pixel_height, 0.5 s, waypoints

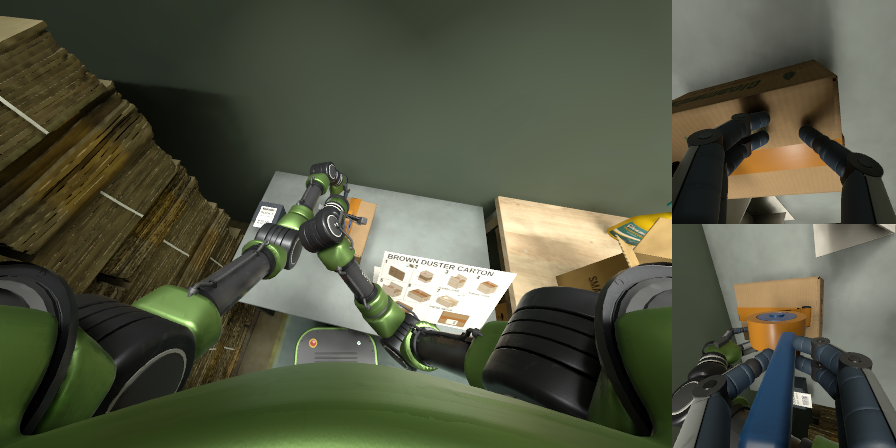R 15 607 367, 13 93 35, -26 37 -89, 16, tips 0 -17 144, 12 17 147, -12 17 146. L 21 821 580, 10 99 -13, 62 4 78, 30, tips 0 24 145, 12 -23 146, -12 -23 147. Base. Head 0 60. Camera 963, 0 87 50, 100 0 0

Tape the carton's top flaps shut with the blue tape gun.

R335235342492498504484t500521491i500480491m500482492 L339204134498500501506t500506502i500500500m500500500 B500500500
